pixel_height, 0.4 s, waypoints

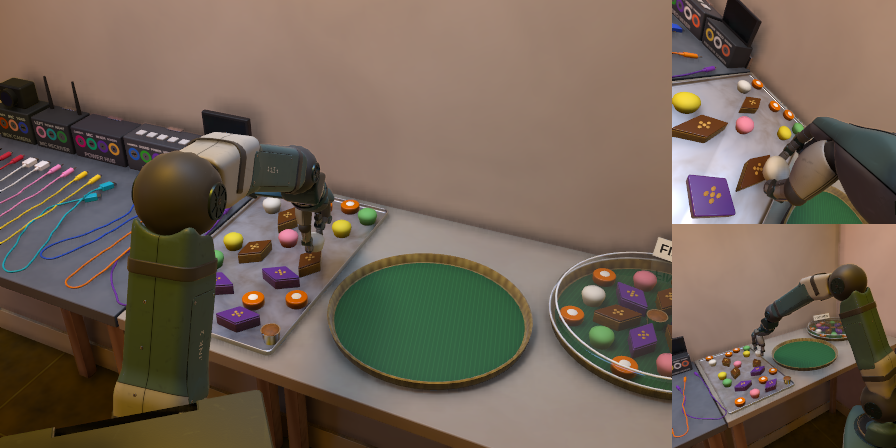R -63 770 1155, -4 100 2, 37 -1 93, 19, tips 15 23 124, 16 70 125, 6 43 68. Base. Camera 849, -2 54 84, 100 3 0

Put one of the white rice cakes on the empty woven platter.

R353270069499520499485t501504500i500497499m500500500 B500500500
